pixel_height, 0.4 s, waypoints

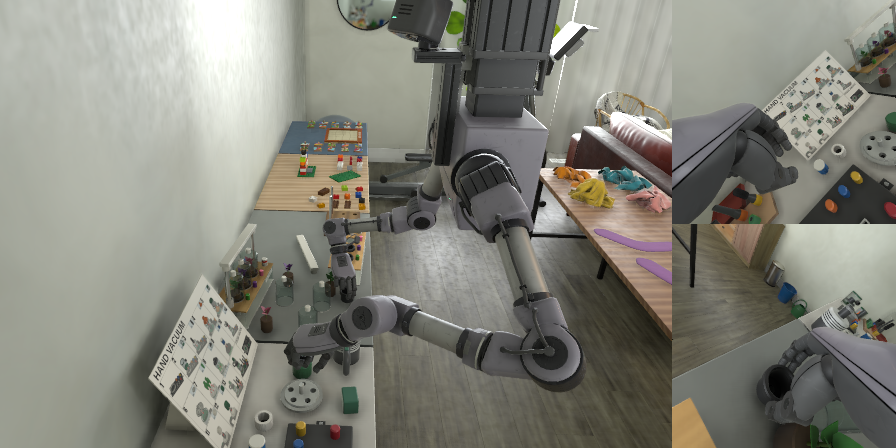R 53 1050 1496, 0 100 0, 30 0 -95, 50, tips 15 14 124, 23 79 126, 5 79 125, -11 40 65, -27 38 59. L -51 770 822, -16 99 5, 94 17 -30, 23, tips 15 -28 124, 22 -66 125, 5 -66 125, -11 -40 66, -27 -38 60. Base. Camera 1092, 1 46 89, 100 -1 0

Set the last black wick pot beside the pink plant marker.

R347277096500500500483t501514498i499492499m500492499r500500496l500500496 L307363322500500500501t500500500i500501500m500500500r500500500l500500500 B500500500
